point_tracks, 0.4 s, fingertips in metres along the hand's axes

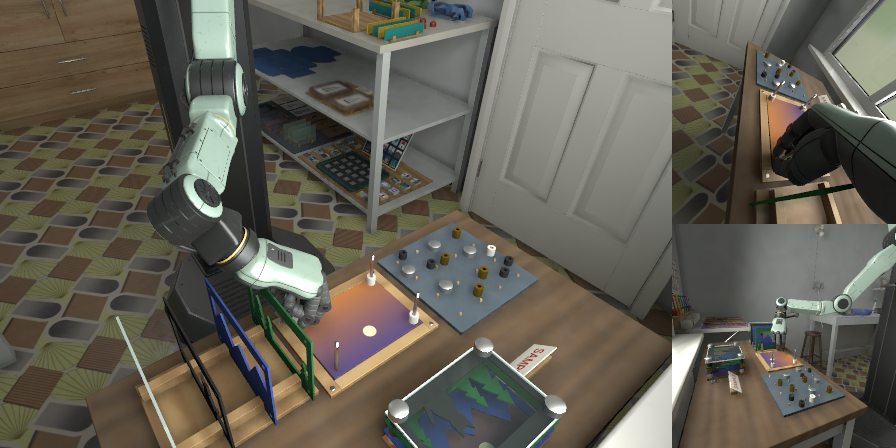R -66 144 715, -1 79 61, 99 -6 9, 4, tips 20 44 148, 31 66 150, 8 68 150, -14 52 68. Base. Camera 1304, 1 -79 -61
0: (289.7, 257.4, 0.642)
1: (286.5, 313.4, 0.714)
2: (301.4, 312.3, 0.716)
3 thumb: (0.020, 0.044, 0.148)
4 index: (0.031, 0.066, 0.150)
5 middle: (0.008, 0.068, 0.150)
6 ring: (-0.014, 0.052, 0.068)
base: (0.000, 0.000, 0.000)

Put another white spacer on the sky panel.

0: (289.7, 258.1, 0.643)
1: (287.6, 314.1, 0.716)
2: (300.1, 313.1, 0.717)
3 thumb: (0.020, 0.052, 0.147)
4 index: (0.030, 0.063, 0.149)
5 middle: (0.008, 0.063, 0.148)
